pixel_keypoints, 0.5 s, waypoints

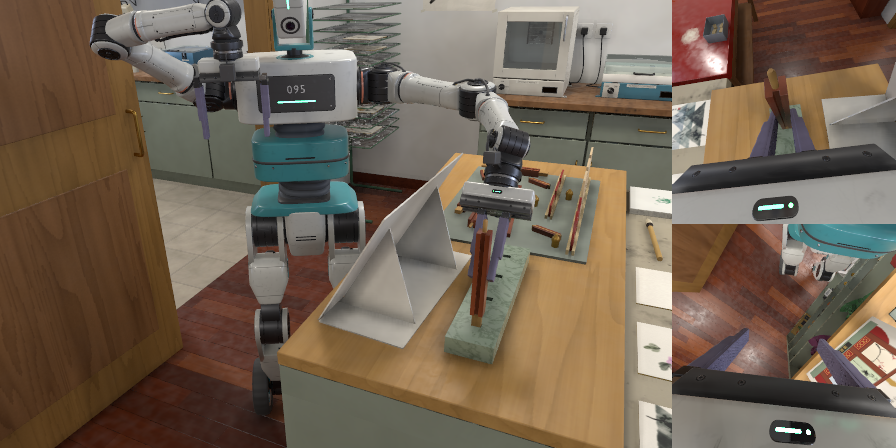R -230 -213 1272, 3 91 42, 100 -5 3, 128. L 269 90 1012, -26 95 -19, -90 -16 41, 23. Base. Camera 663, -3 -91 -42

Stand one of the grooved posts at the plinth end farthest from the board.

R395283500 L657484503638574498648577507 B500500500
